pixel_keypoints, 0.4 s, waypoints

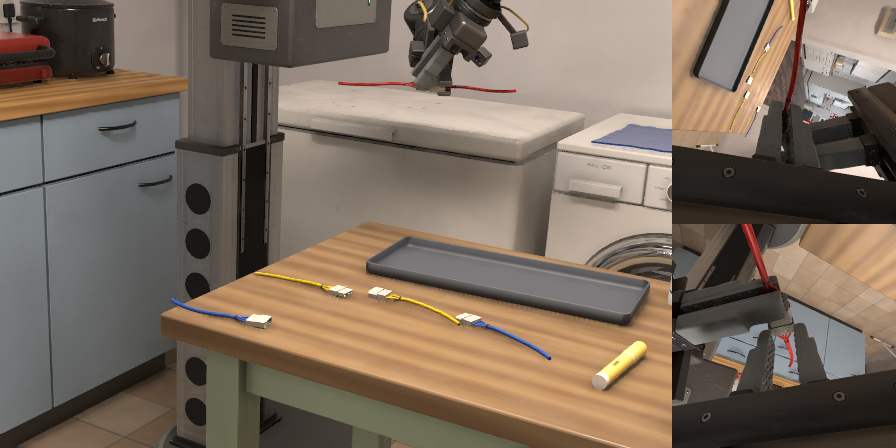R 132 -228 1514, -55 69 47, 5 59 -81, 20. L 168 -216 1531, 3 62 -78, 7 -78 -62, 6. Camera 442, 4 -96 -28

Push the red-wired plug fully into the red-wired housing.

R637184501590272496591281506 L594235500600282501598298499
